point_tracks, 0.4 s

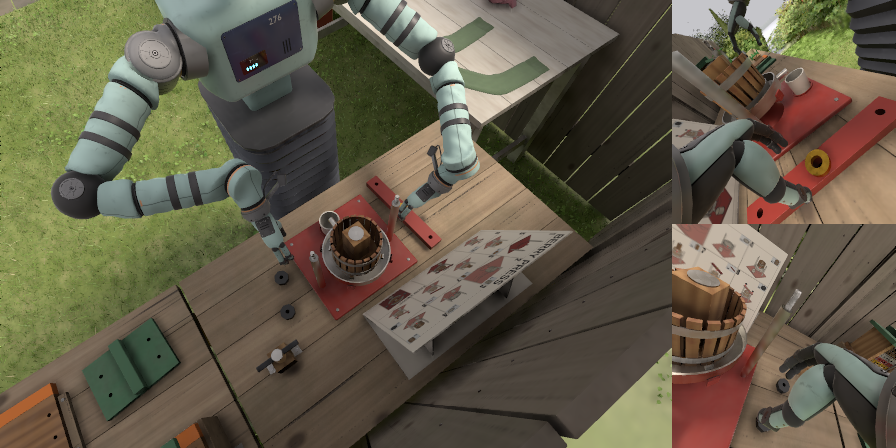R -120 52 870, 24 37 90, 28 86 -43, 52, tips 13 7 104, 18 71 105, 3 72 105. L 209 -45 1010, -3 34 94, 78 -58 23, 58, tips 12 -4 105, 18 -75 105, 3 -75 105. Base. Camera 966, -5 -43 -90
0: (264.6, 226.9, 0.762)
1: (281.9, 231.6, 0.885)
2: (288.6, 258.1, 0.854)
3: (0.013, 0.007, 0.104)
4: (0.018, 0.071, 0.105)
5: (0.003, 0.072, 0.105)
10: (420.6, 188.8, 0.897)
11: (419.7, 199.1, 1.020)
12: (399.3, 214.9, 1.001)
13: (0.012, -0.004, 0.105)
14: (0.018, -0.075, 0.105)
15: (0.003, -0.075, 0.105)
base: (0.000, 0.000, 0.000)

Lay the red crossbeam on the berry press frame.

0: (266.1, 251.2, 0.824)
1: (276.2, 254.8, 0.948)
2: (279.2, 281.0, 0.917)
10: (420.6, 188.8, 0.898)
11: (419.7, 199.2, 1.020)
12: (399.4, 214.9, 1.001)
14: (0.018, -0.074, 0.105)
